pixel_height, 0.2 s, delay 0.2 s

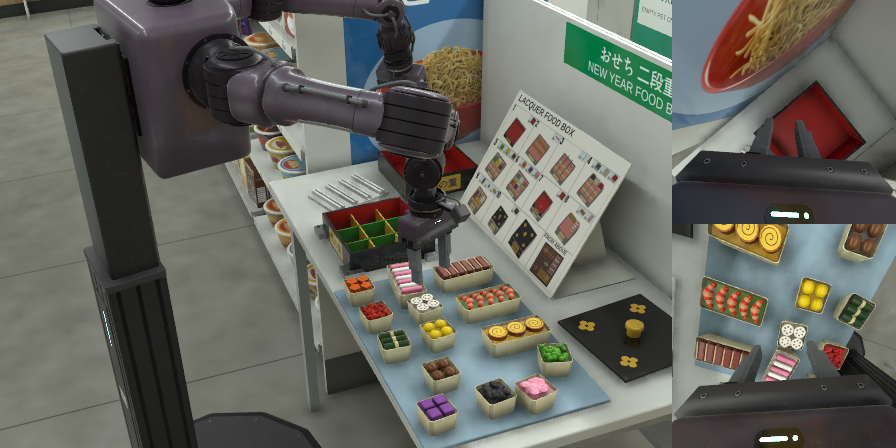R 123 865 1325, 4 100 -5, -75 0 -66, 63. L 125 806 1976, 14 95 29, 89 1 -45, 30. Base. Camera 980, -3 50 87, 100 6 0

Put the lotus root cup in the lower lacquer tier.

R425276103506530503500 L406104176501500500500 B500500500
